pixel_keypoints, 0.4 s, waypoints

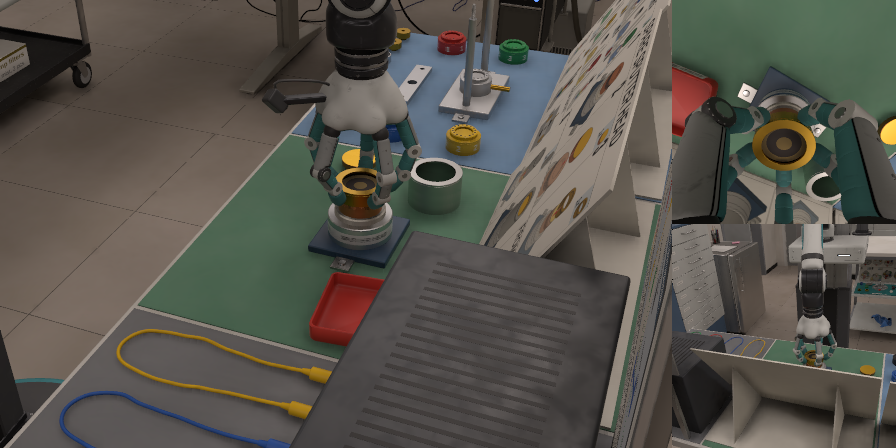R 29 -49 1097, 1 82 57, 72 -40 57, 56, tips 0 -36 146, 34 -11 146, 21 29 146, -21 29 146, -34 -11 146. Base. Camera 664, -1 -82 -57

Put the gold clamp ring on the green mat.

R523299499525454496521414502t500514495i477507490m489482491r514482491l523507490
